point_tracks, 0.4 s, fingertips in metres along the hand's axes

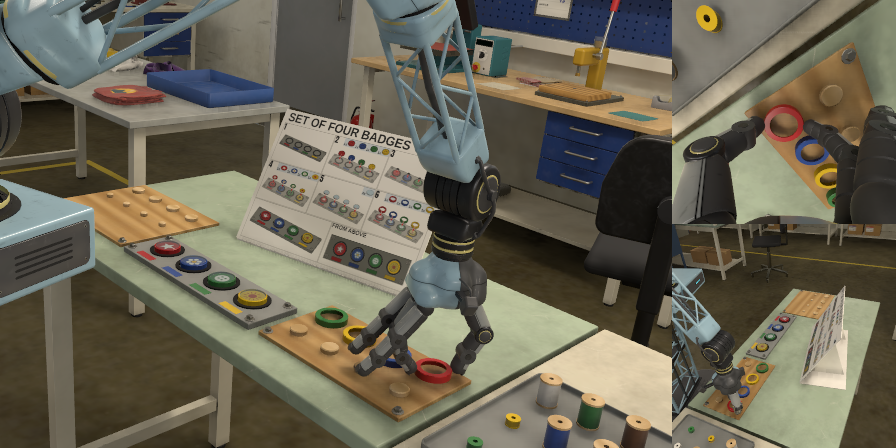R 150 206 1186, -9 93 34, -99 -4 -16, 52, tips 0 -39 176, 30 115 165, 0 37 178, -30 117 164. Camera 615, 9 -94 -34
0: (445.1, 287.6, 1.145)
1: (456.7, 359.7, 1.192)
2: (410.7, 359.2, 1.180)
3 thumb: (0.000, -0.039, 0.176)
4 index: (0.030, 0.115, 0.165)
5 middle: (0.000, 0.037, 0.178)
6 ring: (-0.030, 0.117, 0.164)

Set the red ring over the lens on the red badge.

0: (446.5, 280.0, 1.140)
1: (453.4, 352.5, 1.186)
2: (416.8, 352.1, 1.177)
3 thumb: (0.000, -0.037, 0.175)
4 index: (0.030, 0.119, 0.162)
5 middle: (0.000, 0.033, 0.177)
6 ring: (-0.030, 0.118, 0.162)
